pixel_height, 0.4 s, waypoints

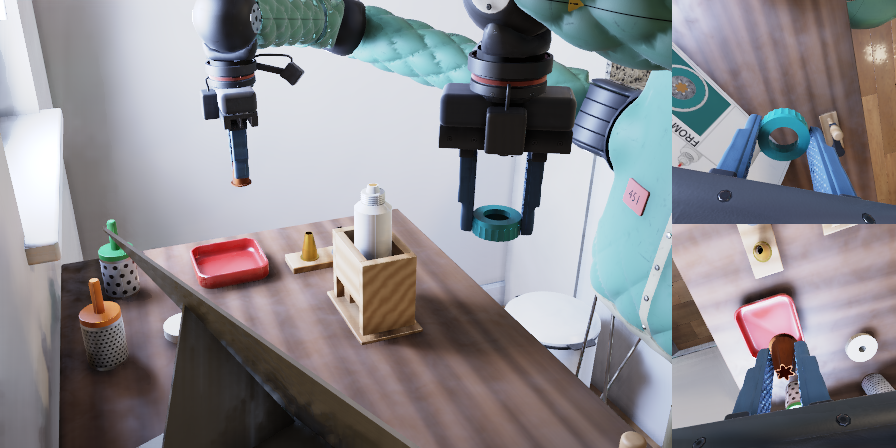R -147 355 950, 0 100 0, 27 0 -96, 21. L 144 277 591, 0 100 0, 98 0 -21, 43. Camera 538, -1 43 90, 100 2 0

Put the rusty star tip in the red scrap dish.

R225217093500500501479 L496217261500500500490
